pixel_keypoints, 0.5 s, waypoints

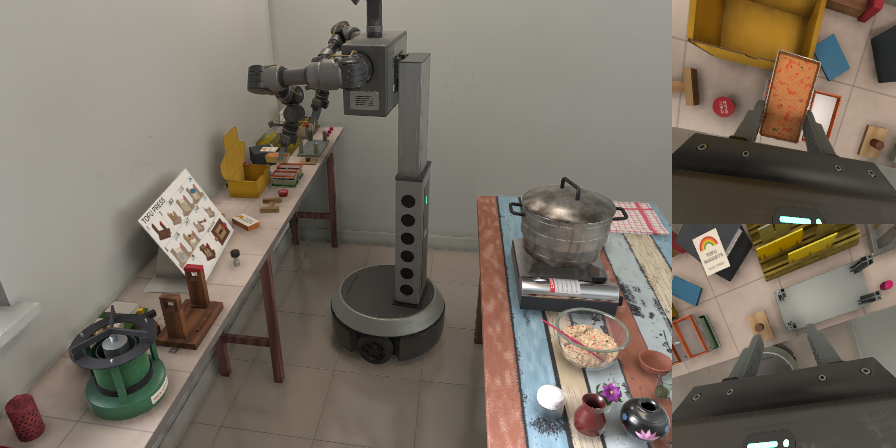R -107 -524 2710, -28 79 54, 32 -46 83, 60. L -244 -308 2446, -30 81 50, 19 -46 87, 52. Base. Camera 1794, -4 -88 -46

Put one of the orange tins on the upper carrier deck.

R484310499 L462360532458390529454397535 B500500500
